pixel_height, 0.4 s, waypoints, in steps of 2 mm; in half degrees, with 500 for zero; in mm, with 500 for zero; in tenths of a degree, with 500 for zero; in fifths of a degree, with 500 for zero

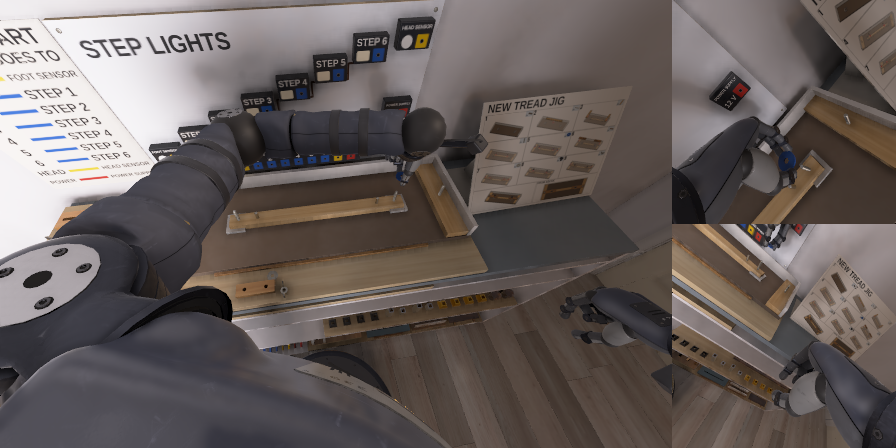R 434 477 102, 0 100 0, -12 0 99, 8, tips 15 30 125, 15 63 126, 6 43 74, -10 40 66, -21 39 59. L 168 444 446, 0 100 0, -14 0 -99, 23, tips 15 -27 124, 24 -65 125, 6 -67 125, -10 -42 56, -22 -42 51. Base. Head 26 56. Camera 1470, 0 83 56, 100 0 0

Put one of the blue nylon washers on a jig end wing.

R572323496500500500501t500500500i500500500m500500500r500500500l500500500 L444177497500468500485t502490497i499505499m500505498r500500500l501501501 B500500500 E499500
